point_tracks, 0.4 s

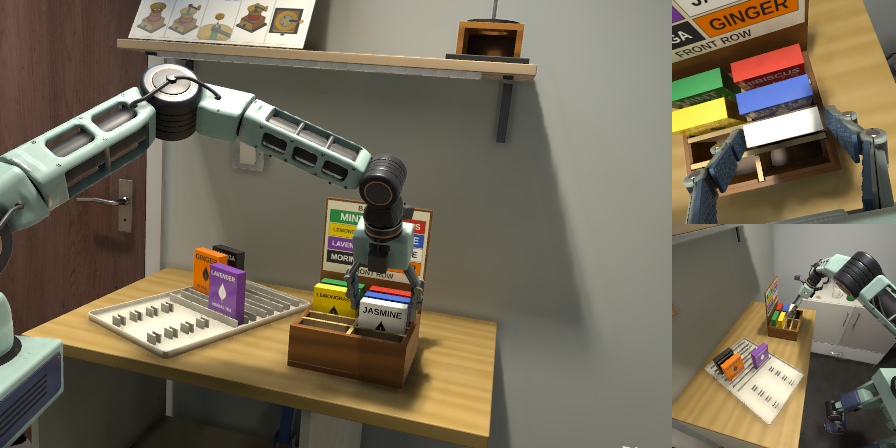R 90 151 1118, 6 78 62, 96 14 -26, 99. Base. Camera 503, 8 -98 -21
0: (382.7, 256.1, 1.044)
1: (352.4, 298.7, 1.134)
2: (414.6, 309.6, 1.103)
base: (0.000, 0.000, 0.000)

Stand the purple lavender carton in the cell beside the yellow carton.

0: (382.5, 250.7, 1.041)
1: (352.2, 293.8, 1.131)
2: (414.5, 304.7, 1.101)
